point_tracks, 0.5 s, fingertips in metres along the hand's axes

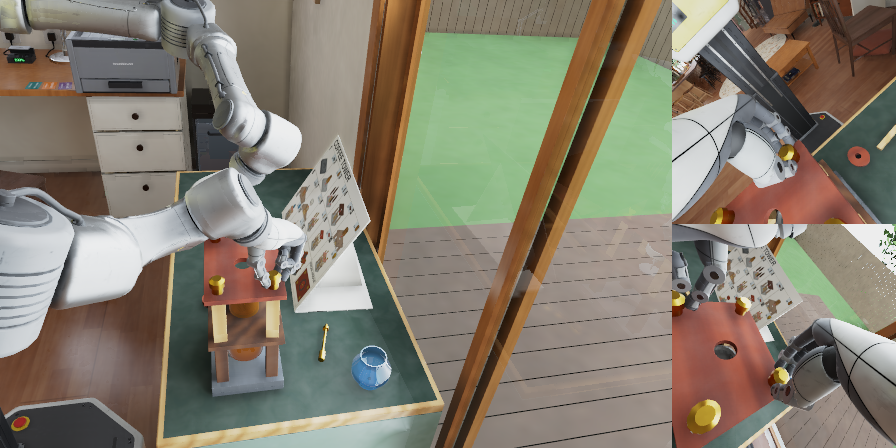R -108 89 873, -9 82 57, 65 -39 65, 18, tips 16 33 134, 25 69 135, 7 67 135, -11 46 60. L -231 11 966, -9 82 57, 100 6 7, 18, tips 16 -33 134, 26 -68 135, 6 -67 135, -11 -46 60. Base. Camera 866, 9 -82 -57
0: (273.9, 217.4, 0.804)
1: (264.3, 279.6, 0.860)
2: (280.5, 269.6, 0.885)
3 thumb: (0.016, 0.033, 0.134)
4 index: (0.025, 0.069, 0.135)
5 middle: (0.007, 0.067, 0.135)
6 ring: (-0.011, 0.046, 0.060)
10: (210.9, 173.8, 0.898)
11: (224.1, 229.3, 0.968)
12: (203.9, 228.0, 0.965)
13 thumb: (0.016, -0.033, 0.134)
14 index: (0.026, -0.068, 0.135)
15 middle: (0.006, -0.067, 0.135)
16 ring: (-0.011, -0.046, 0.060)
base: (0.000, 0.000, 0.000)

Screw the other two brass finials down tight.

0: (273.8, 217.5, 0.806)
1: (267.6, 277.4, 0.867)
2: (277.8, 271.6, 0.882)
3 thumb: (0.017, 0.057, 0.126)
4 index: (0.023, 0.057, 0.131)
5 middle: (0.006, 0.057, 0.131)
10: (211.4, 173.4, 0.899)
11: (220.6, 228.8, 0.968)
12: (208.2, 227.8, 0.967)
13 thumb: (0.016, -0.057, 0.126)
14 index: (0.023, -0.055, 0.131)
15 middle: (0.006, -0.056, 0.130)
